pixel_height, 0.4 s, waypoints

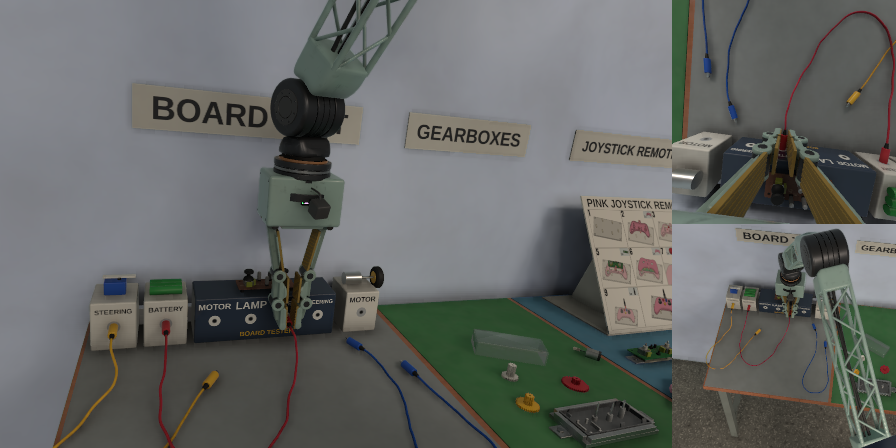R -42 358 739, 0 100 0, -94 0 -33, 12. Base. Camera 416, 3 25 97, 99 -11 0

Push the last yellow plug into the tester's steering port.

R288311060500500500518 B500500500
